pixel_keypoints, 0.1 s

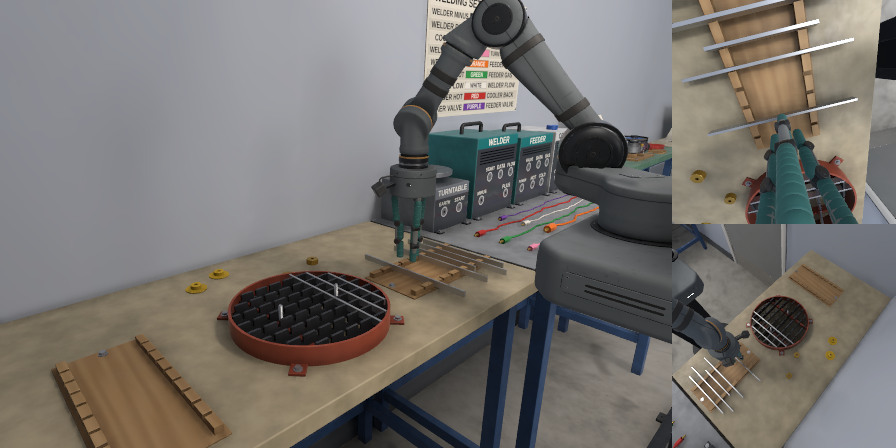R 169 65 1034, 1 96 30, 95 9 -31, 28. Base. Camera 440, -1 -95 -30

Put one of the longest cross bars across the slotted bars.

R575473505563546505583549505 B500500500
